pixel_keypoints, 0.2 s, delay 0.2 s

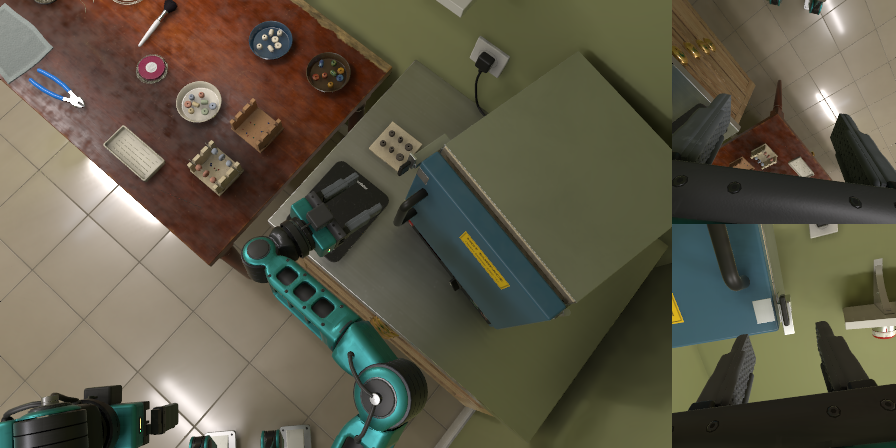R 47 -50 918, 81 -52 28, -58 -79 20, 58. L -273 262 705, 0 25 97, -100 8 -2, 94. Camera 2085, 0 -25 -97

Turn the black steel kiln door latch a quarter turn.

done
